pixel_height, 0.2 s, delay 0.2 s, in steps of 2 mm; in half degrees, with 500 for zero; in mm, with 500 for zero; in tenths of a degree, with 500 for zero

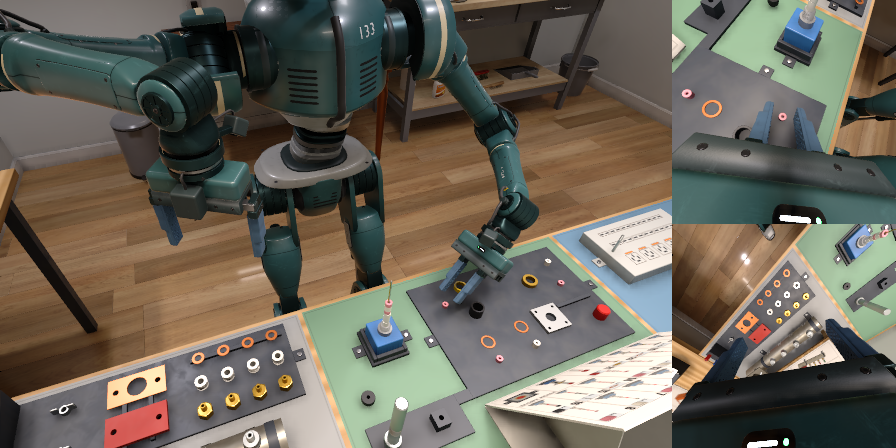R -164 397 398, -1 100 -1, 98 1 -18, 110. L 241 685 535, -58 71 -41, -57 1 82, 30. Base. Camera 1539, 0 68 74, 100 0 0

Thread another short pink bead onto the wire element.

R215239571 L452291426500499500500 B500500500
